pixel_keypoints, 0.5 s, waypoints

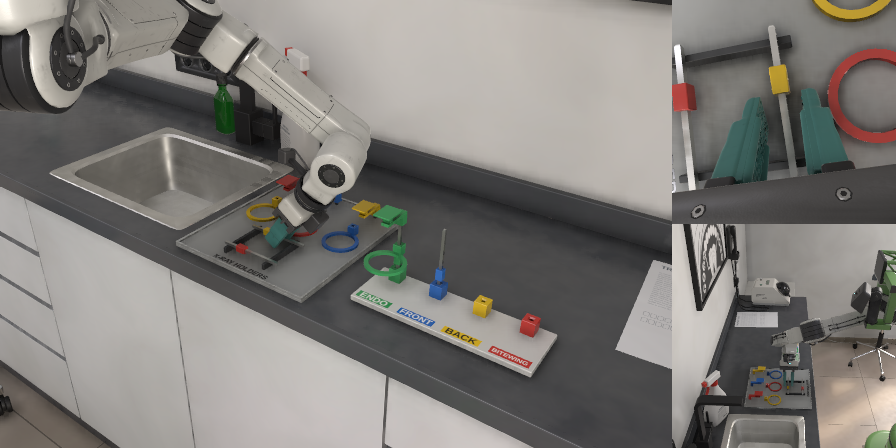R -103 20 1217, -48 53 70, 59 -40 70, 28. Base. Camera 647, 1 -87 -50

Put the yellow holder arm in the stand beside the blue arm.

R473460499440517507447510491 B500500500
